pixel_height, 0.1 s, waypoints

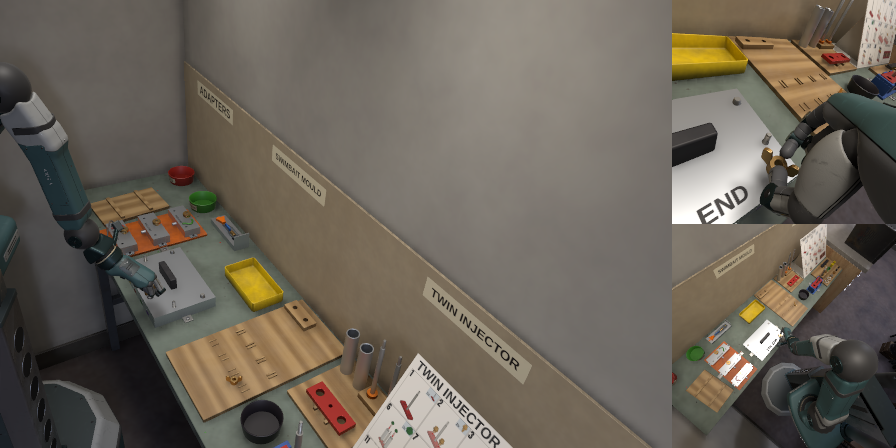R -369 991 1046, 14 95 27, 91 -1 -42, 5, tips 18 32 106, 19 60 108, 6 45 62. Base. Camera 1069, 7 57 82, 99 -12 0

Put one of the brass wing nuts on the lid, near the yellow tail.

R150292078500500500495t500502498i500496498m500500500 B500500545
